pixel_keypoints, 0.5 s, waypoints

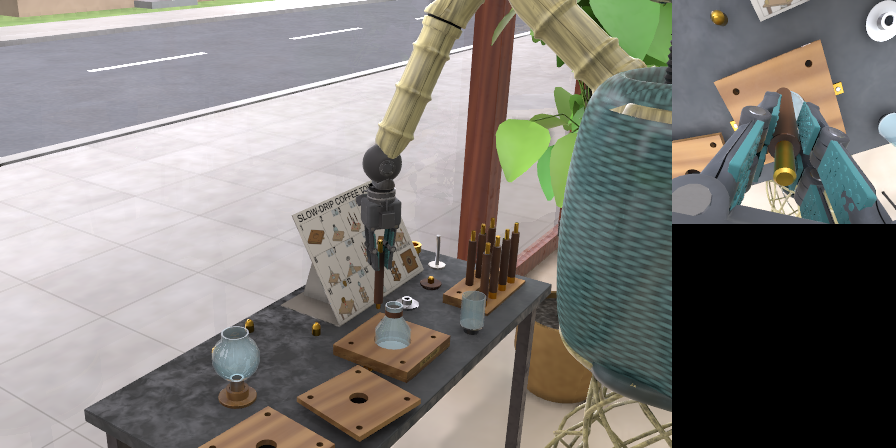R 101 81 1745, 0 93 36, 96 -10 27, 18. Base. Camera 919, 1 -93 -36

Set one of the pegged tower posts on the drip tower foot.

R517503471512578473520576472 B500500500
